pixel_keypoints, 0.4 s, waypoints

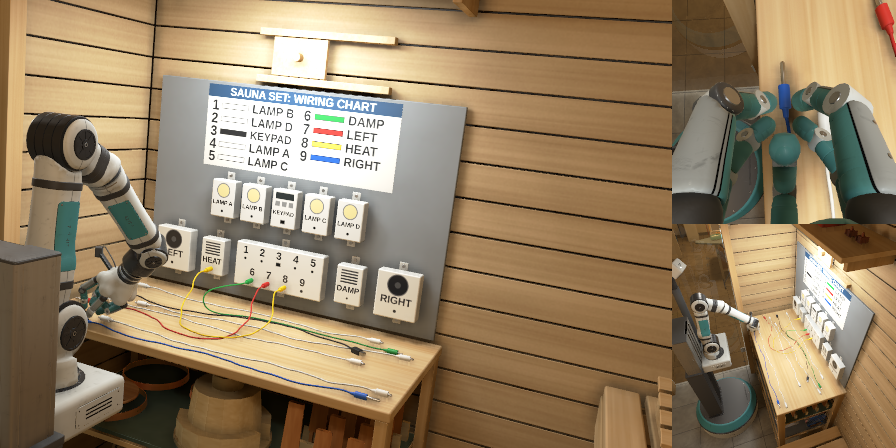R -606 216 1681, -68 61 40, 73 57 38, 25, tips 0 -24 147, 24 -8 147, 10 13 147, 13 -17 93, -15 -5 146. Base. Camera 609, 11 -98 -17

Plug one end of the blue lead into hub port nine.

R283596510246630505265646508t500499501i500500500m500500500r500500500l500500500 B500500500
